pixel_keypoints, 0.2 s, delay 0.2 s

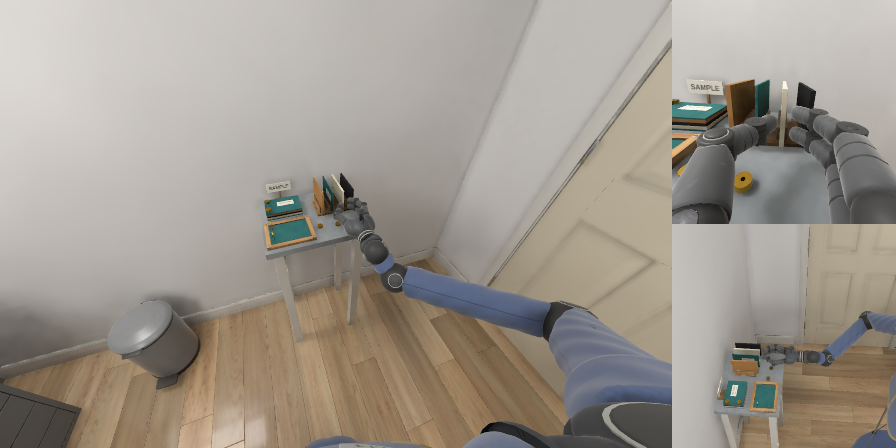R 42 -74 887, -32 -62 72, 95 -21 24, 16, tips 0 -20 176, 15 18 178, -15 18 178. Base. Camera 588, 0 -76 -65

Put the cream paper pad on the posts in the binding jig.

R521498505503472503515469506t500500500i500501500m500501500 B500500500
